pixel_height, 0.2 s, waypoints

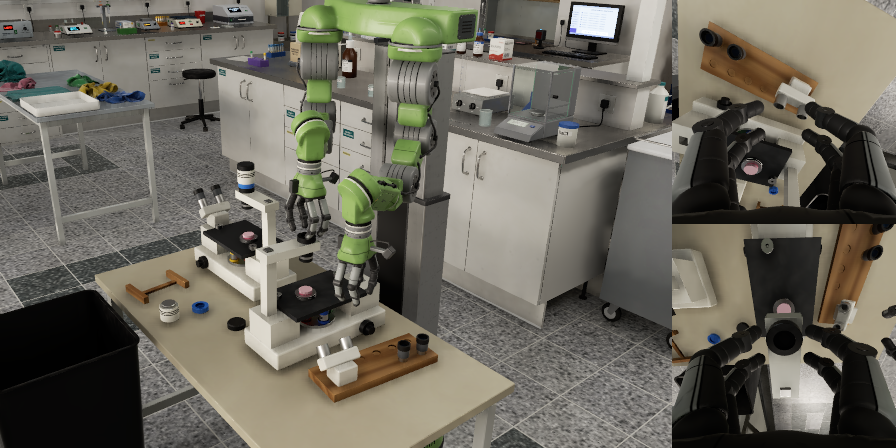R -64 648 1491, -4 100 -3, 62 0 -78, 48, tips 19 -32 147, 18 32 146, -18 32 146, -18 -32 146. L 59 730 1315, 0 100 0, -52 0 -85, 45, tips 18 31 147, 18 -30 147, -18 -31 147, -18 31 147. Base. Camera 976, 1 39 92, 100 -2 0

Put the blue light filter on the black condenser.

R294214360500500500503t500498500i500502500m500502500r500498500 L338281268500510500501t500500500i500500500m500500500r500500500 B500500500
